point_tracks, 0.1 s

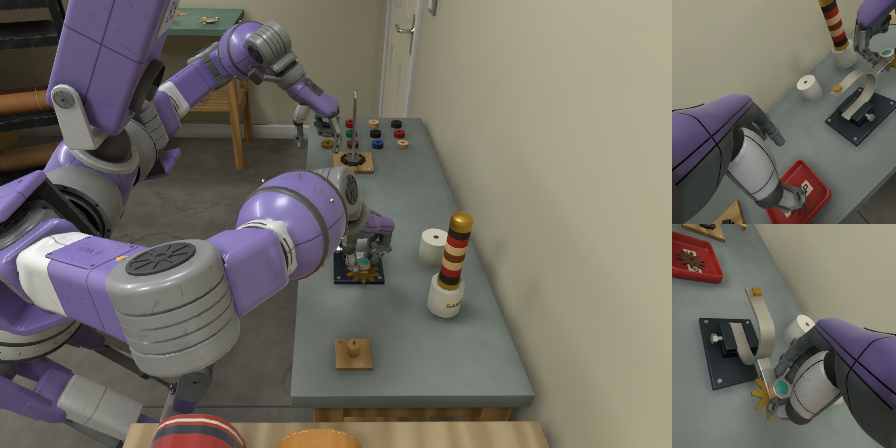R 48 64 822, -1 81 59, 70 -41 58, 26, tips 15 26 124, 23 68 125, 6 67 125, -10 40 66. L -36 -167 986, -2 81 59, -97 -15 18, 38, tips 15 -11 124, 15 -83 125, 6 -43 74, -10 -40 66. Base. Camera 629, 2 -81 -59
0: (365.9, 202.9, 0.751)
1: (353.6, 265.4, 0.809)
2: (370.7, 253.6, 0.835)
3: (0.015, 0.026, 0.124)
4: (0.023, 0.068, 0.125)
5: (0.006, 0.067, 0.125)
6: (-0.010, 0.040, 0.066)
10: (317.6, 89.3, 0.916)
11: (304.9, 143.0, 0.992)
12: (331.1, 146.2, 0.981)
13: (0.015, -0.011, 0.124)
14: (0.015, -0.083, 0.125)
15: (0.006, -0.043, 0.074)
16: (-0.010, -0.040, 0.066)
base: (0.000, 0.000, 0.000)

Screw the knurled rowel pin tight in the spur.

0: (366.2, 202.8, 0.752)
1: (355.2, 264.6, 0.811)
2: (369.6, 254.4, 0.834)
3: (0.015, 0.029, 0.124)
4: (0.023, 0.064, 0.125)
5: (0.006, 0.062, 0.125)
10: (317.5, 89.2, 0.916)
11: (304.7, 142.9, 0.992)
12: (331.0, 146.2, 0.981)
13: (0.015, -0.010, 0.124)
15: (0.006, -0.043, 0.075)
16: (-0.010, -0.040, 0.065)
